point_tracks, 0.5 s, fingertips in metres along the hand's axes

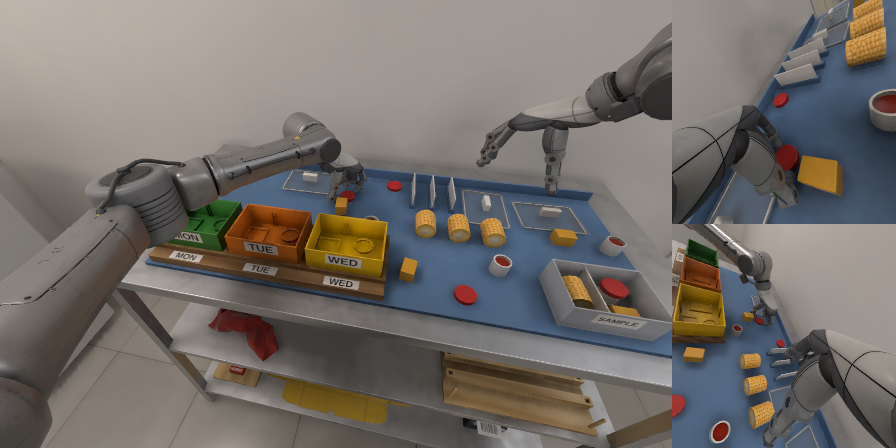R 324 -92 523, 0 74 67, -58 -55 61, 104, tips 9 -10 133, 25 112 135, 6 113 135, -11 113 131. L 31 -77 803, 0 74 67, -84 37 -40, 23, tips 15 -23 122, 17 -77 123, 6 -47 77, -11 -44 68. Base. Head 0 42. Camera 498, 0 -74 -67
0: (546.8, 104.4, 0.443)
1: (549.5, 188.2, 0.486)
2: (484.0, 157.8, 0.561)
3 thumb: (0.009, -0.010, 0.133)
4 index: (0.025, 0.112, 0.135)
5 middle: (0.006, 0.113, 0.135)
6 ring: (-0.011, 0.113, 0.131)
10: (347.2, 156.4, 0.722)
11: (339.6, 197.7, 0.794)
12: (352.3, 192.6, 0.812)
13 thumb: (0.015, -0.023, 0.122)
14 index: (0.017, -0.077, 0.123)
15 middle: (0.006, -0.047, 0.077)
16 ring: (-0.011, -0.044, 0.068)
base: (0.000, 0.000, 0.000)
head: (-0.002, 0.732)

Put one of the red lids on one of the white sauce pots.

5 middle: (0.007, 0.113, 0.135)
10: (347.4, 153.4, 0.716)
11: (340.2, 195.1, 0.789)
12: (351.9, 190.4, 0.805)
13 thumb: (0.015, -0.026, 0.122)
14 index: (0.017, -0.075, 0.123)
15 middle: (0.006, -0.047, 0.072)
16 ring: (-0.011, -0.045, 0.065)
